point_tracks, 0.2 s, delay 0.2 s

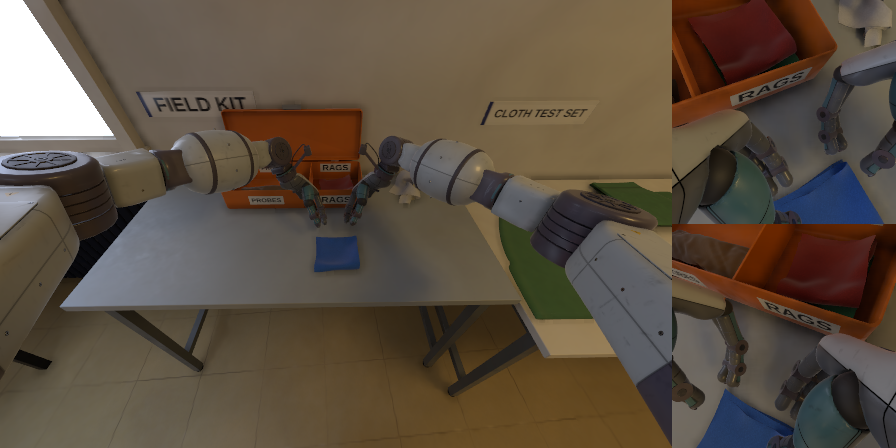R 53 -17 804, -37 93 -4, -22 -5 97, 29, tips 21 33 153, 30 83 154, 6 82 154. L -57 -12 801, 37 93 -5, -21 3 -98, 28, tips 21 -34 153, 30 -83 155, 6 -82 155. Base. Head 0 45. Camera 1448, 0 -71 -71
0: (364.0, 184.5, 0.809)
1: (353.0, 218.0, 0.781)
2: (348.9, 217.6, 0.828)
3: (0.021, 0.033, 0.153)
4: (0.030, 0.083, 0.154)
5: (0.006, 0.082, 0.154)
10: (304.7, 186.1, 0.807)
11: (315.8, 219.6, 0.777)
12: (319.9, 219.3, 0.824)
13: (0.021, -0.034, 0.153)
14: (0.030, -0.083, 0.155)
15: (0.006, -0.082, 0.155)
base: (0.000, 0.000, 0.000)
head: (0.001, 0.786)

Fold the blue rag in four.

0: (364.7, 179.9, 0.813)
1: (353.9, 213.1, 0.784)
2: (349.7, 213.0, 0.832)
5: (0.006, 0.083, 0.154)
10: (304.1, 181.5, 0.811)
11: (315.0, 214.6, 0.781)
12: (319.2, 214.6, 0.829)
13: (0.021, -0.033, 0.153)
15: (0.006, -0.083, 0.155)
